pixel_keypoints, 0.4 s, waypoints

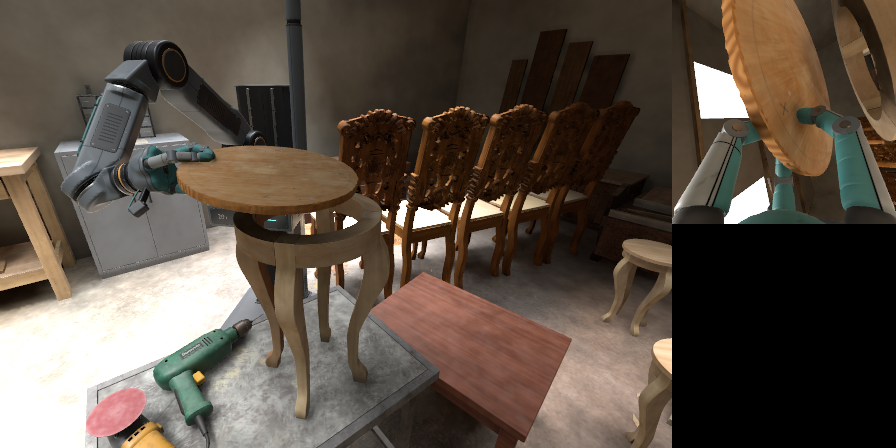R -231 -118 570, 97 -19 -19, 20 9 98, 8, tips 0 -6 144, 20 13 146, -5 3 143. Camera 1279, 0 -91 -41

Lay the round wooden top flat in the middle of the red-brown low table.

R393369492449339479456353496t500520486i466479477m524487479
